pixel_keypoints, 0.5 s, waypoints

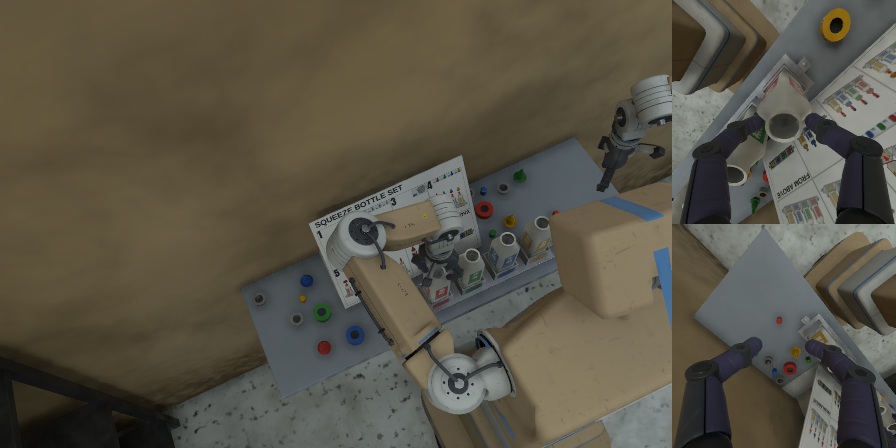R 628 -116 1343, 13 43 89, -37 86 -36, 45, tips 0 -31 146, 0 30 147. L 248 119 1398, 13 43 89, -92 -27 27, 44, tips 0 30 146, 0 -30 146. Base. Camera 2286, -13 -44 -89

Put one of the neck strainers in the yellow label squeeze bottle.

R756384544742407542738443540t500500500i500501500 L598535476582558479611572477t500500500i500500500
